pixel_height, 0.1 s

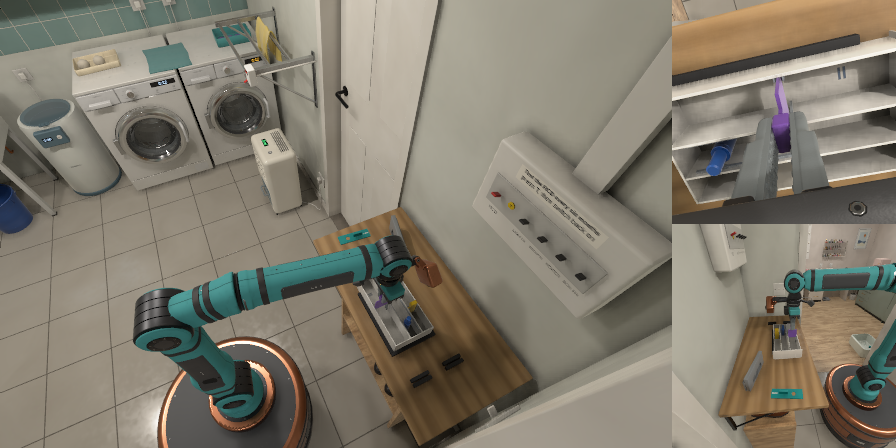R 130 954 463, 0 100 0, -43 0 90, 11. Camera 1066, -1 79 61, 100 1 0

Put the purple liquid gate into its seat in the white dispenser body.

R382296107500500500489
